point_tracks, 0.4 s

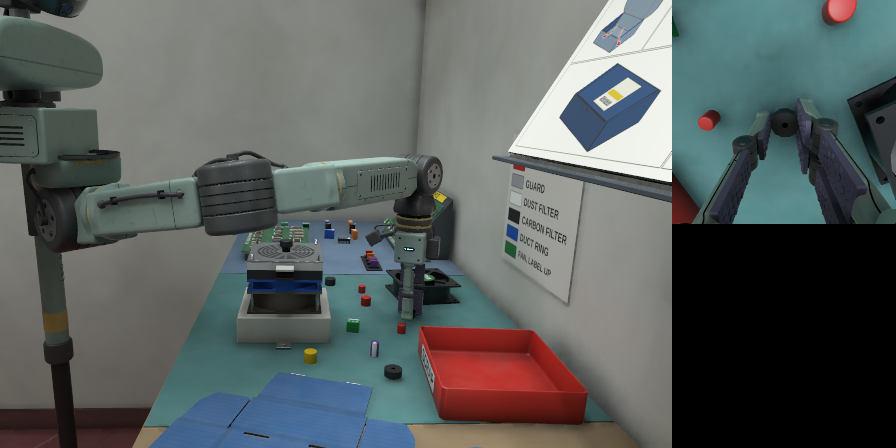R 134 153 961, -3 98 21, 29 -19 94, 23. Base. Camera 366, 3 -98 -21
0: (411.7, 242.9, 0.936)
1: (406.1, 310.3, 0.940)
2: (409.7, 302.3, 0.981)
base: (0.000, 0.000, 0.000)

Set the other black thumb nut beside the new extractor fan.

0: (411.6, 244.5, 0.936)
1: (405.1, 313.4, 0.934)
2: (410.3, 302.4, 0.989)
